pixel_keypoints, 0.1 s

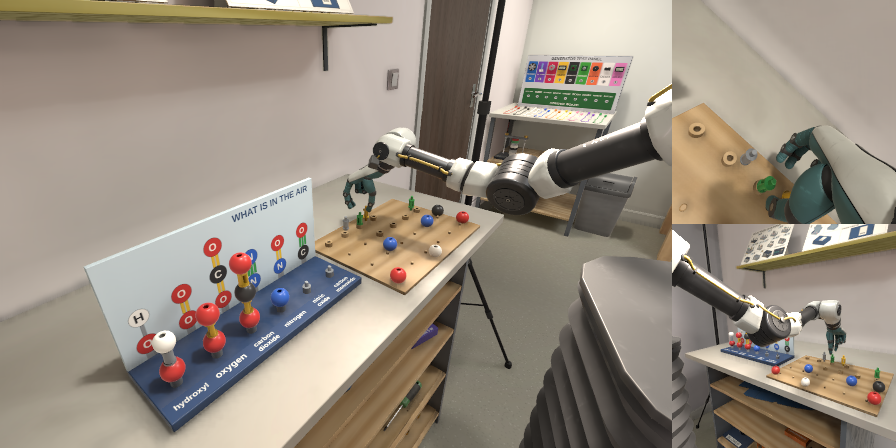R 71 -54 1047, 2 89 46, -83 -24 50, 42, tips 14 18 124, 24 75 125, 7 75 126, -10 40 66, -21 39 60. Base. Camera 520, -2 -89 -46

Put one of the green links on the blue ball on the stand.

R523416503531476505515471500t500500500i500500500r500500500l500500500 B500500500
